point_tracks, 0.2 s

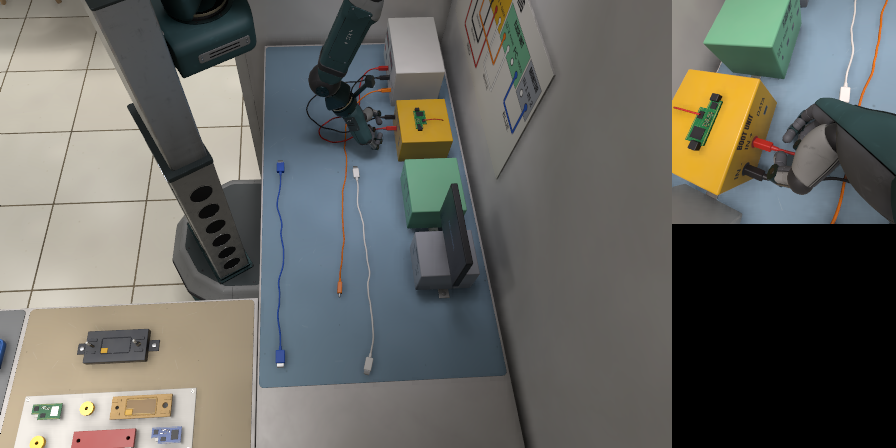R 121 -254 1306, 62 -16 77, 5 98 16, 8, tips 17 31 106, 18 64 108, 6 43 72. Base. Camera 1076, 1 -47 -88
0: (353.5, 128.2, 1.214)
1: (380.2, 122.2, 1.304)
2: (380.6, 132.8, 1.308)
3: (0.017, 0.031, 0.106)
4: (0.018, 0.064, 0.108)
5: (0.006, 0.043, 0.072)
base: (0.000, 0.000, 0.000)

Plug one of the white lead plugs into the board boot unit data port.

0: (345.4, 127.9, 1.201)
1: (373.6, 122.6, 1.290)
2: (373.8, 133.2, 1.295)
4: (0.017, 0.064, 0.108)
5: (0.006, 0.043, 0.074)
